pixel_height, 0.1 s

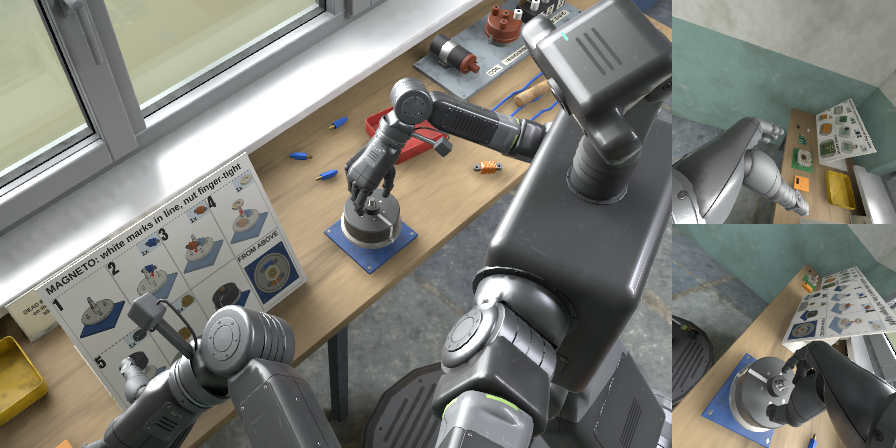R 53 1123 850, 0 100 1, -74 1 -67, 35, tips 15 11 125, 15 77 126, 6 44 74, -10 40 66, -21 39 59. L -274 775 293, -66 65 38, 38 -14 91, 96, tips 15 12 123, 21 -106 124, 4 -106 125, -13 -107 122, -28 -104 102. Base. Camera 1237, -1 81 58, 100 2 0

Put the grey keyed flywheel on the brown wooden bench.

R371203108500500500495t500504500i500495500m500500499r500500500l501500500 L102413462 B500500500
